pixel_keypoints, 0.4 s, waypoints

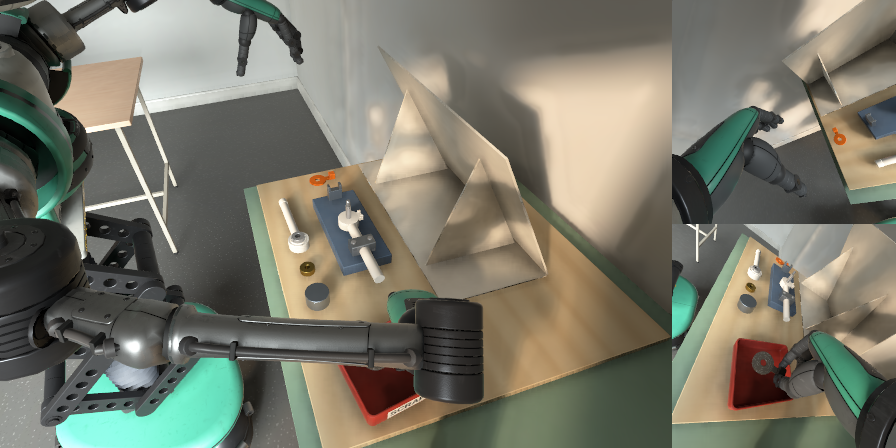R 83 166 501, 4 74 67, 6 -67 74, 1, tips 16 36 124, 16 60 125, 7 45 64, -10 42 56, -22 42 51. L -127 -309 754, 4 74 67, -89 34 -31, 96, tips 15 12 123, 21 -106 124, 4 -106 125, -13 -107 122, -28 -104 102. Camera 533, -5 -74 -67

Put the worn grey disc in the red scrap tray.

R570621537563711535563693527t502511497i502490496m500500500r500500500l500500500 L423155500
